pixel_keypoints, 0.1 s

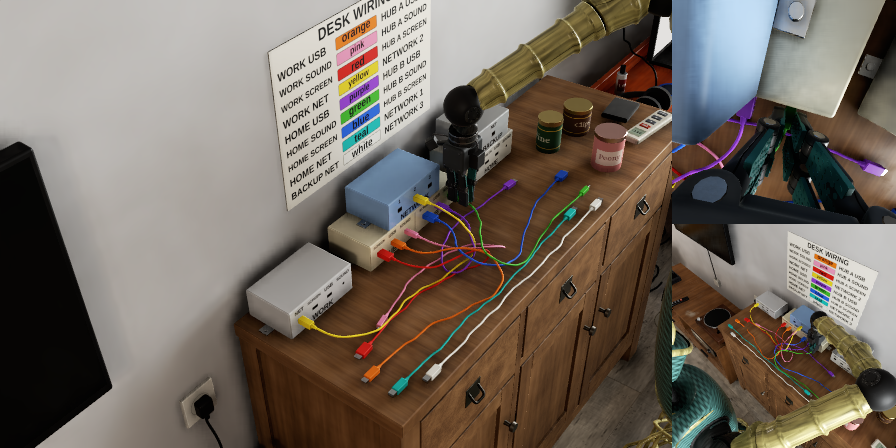R 285 -68 1936, 6 78 62, 65 -50 57, 10. Camera 1211, -6 -78 -62

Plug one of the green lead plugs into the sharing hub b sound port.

R624390500618461498628448501
